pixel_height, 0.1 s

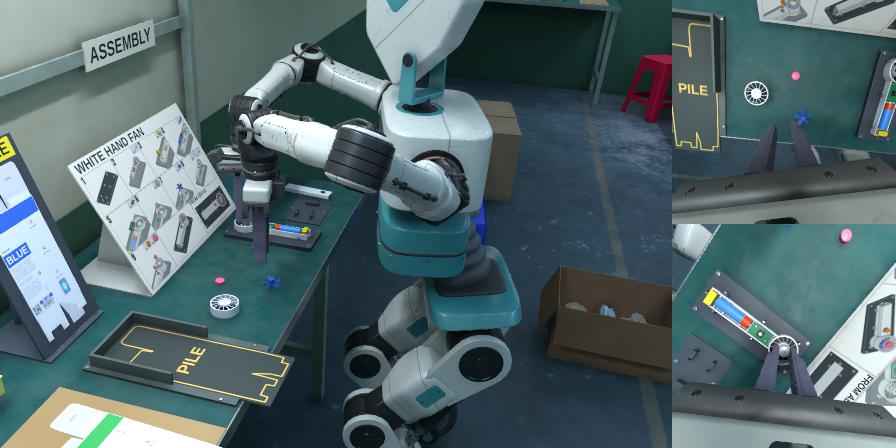R -191 715 1371, -2 100 -8, -97 -4 -24, 18. L -122 649 1094, 0 100 0, 2 0 100, 26. Base. Camera 755, 2 47 88, 100 -4 0

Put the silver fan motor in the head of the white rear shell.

R245214043500500499494 L260251106 B500500500
